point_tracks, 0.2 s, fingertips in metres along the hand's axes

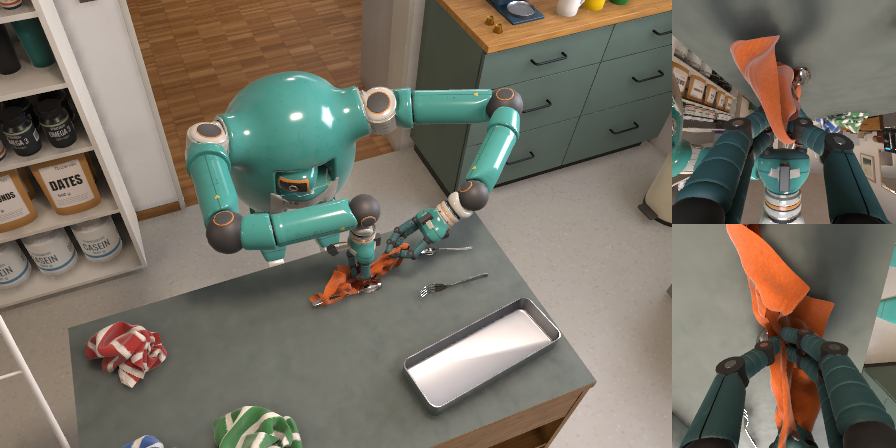R 58 121 1479, -1 64 77, -32 -73 60, 0, tips 0 -9 147, 12 4 147, -12 3 146. L 141 67 1465, -78 57 27, 32 72 -61, 0, tips 0 7 145, 12 -1 147, -12 -1 147. Base. Camera 2101, -1 -66 -76
0: (360.7, 241.9, 1.387)
1: (359.8, 274.9, 1.473)
2: (357.0, 268.7, 1.485)
3 thumb: (0.000, -0.009, 0.147)
4 index: (0.012, 0.004, 0.147)
5 middle: (-0.012, 0.003, 0.146)
10: (432.4, 222.5, 1.433)
11: (394.0, 253.4, 1.459)
12: (390.9, 247.3, 1.471)
13 thumb: (0.000, 0.007, 0.145)
14 index: (0.012, -0.001, 0.147)
15 middle: (-0.012, -0.001, 0.147)
base: (0.000, 0.000, 0.000)

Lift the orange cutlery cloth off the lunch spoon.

0: (364.7, 235.9, 1.379)
1: (364.6, 269.6, 1.465)
2: (361.8, 263.5, 1.477)
3 thumb: (0.000, 0.028, 0.121)
4 index: (0.012, -0.023, 0.130)
5 middle: (-0.012, -0.020, 0.132)
10: (439.5, 218.3, 1.430)
11: (401.1, 249.8, 1.456)
12: (397.9, 243.7, 1.468)
13 thumb: (0.000, -0.023, 0.124)
14 index: (0.012, 0.024, 0.130)
15 middle: (-0.012, 0.025, 0.130)
